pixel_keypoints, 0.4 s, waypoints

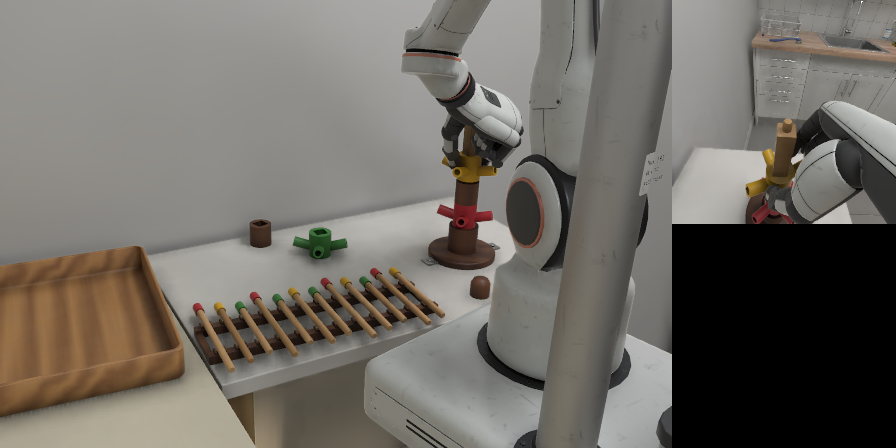R 243 -118 1328, -10 62 78, 98 -7 18, 20, tips 22 38 176, 22 95 178, 9 64 89, -14 60 79, -31 59 72. Base. Camera 617, 2 -92 -40

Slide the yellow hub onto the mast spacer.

R650332501626405502639405500t502514497i501487497m500500500r500500500l501500500 B500500500
